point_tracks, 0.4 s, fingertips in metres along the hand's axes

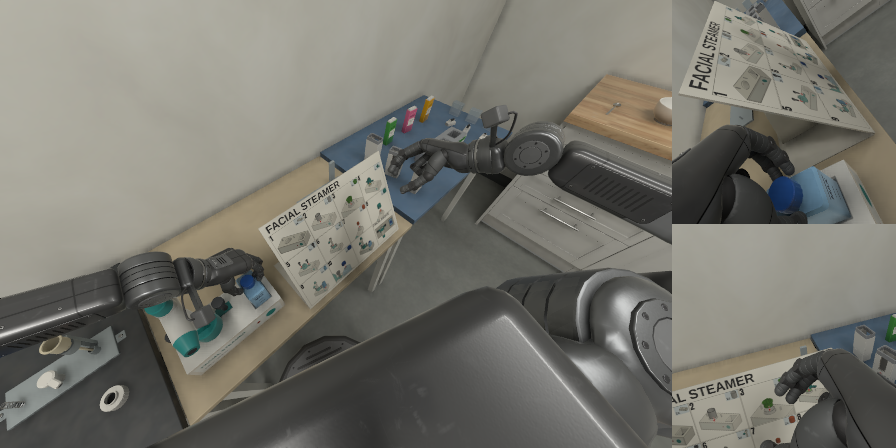R 142 -101 495, -69 54 48, -22 -79 56, 44, tips 15 17 125, 24 76 126, 7 76 125, -10 40 66, -21 39 59. L -219 146 558, 0 58 81, -64 62 -45, 36, tips 16 -21 125, 24 -72 126, 6 -72 125, -10 -41 65, -22 -39 59. Base. Head -23 54. Camera 689, 0 -58 -81
0: (450.4, 138.0, 0.437)
1: (405.2, 187.5, 0.477)
2: (393.9, 167.7, 0.513)
3 thumb: (0.015, 0.017, 0.125)
4 index: (0.024, 0.076, 0.126)
5 middle: (0.007, 0.076, 0.125)
6 ring: (-0.010, 0.040, 0.066)
7 little: (-0.021, 0.039, 0.059)
10: (228.7, 259.9, 0.460)
11: (237.7, 290.2, 0.545)
12: (256.2, 273.5, 0.570)
13 thumb: (0.016, -0.021, 0.125)
14 index: (0.024, -0.072, 0.126)
15 middle: (0.006, -0.072, 0.125)
16 ring: (-0.010, -0.041, 0.065)
17 little: (-0.022, -0.039, 0.059)
base: (0.000, 0.000, 0.000)
head: (-0.400, 0.948)

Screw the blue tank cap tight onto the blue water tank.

0: (450.6, 138.0, 0.436)
1: (405.4, 187.5, 0.476)
2: (394.1, 167.7, 0.513)
4 index: (0.024, 0.077, 0.126)
5 middle: (0.006, 0.077, 0.125)
10: (228.1, 259.3, 0.460)
11: (243.7, 292.0, 0.541)
12: (249.4, 270.2, 0.574)
14 index: (0.023, -0.072, 0.126)
16 ring: (-0.010, -0.041, 0.066)
17 little: (-0.021, -0.039, 0.059)
head: (-0.400, 0.947)
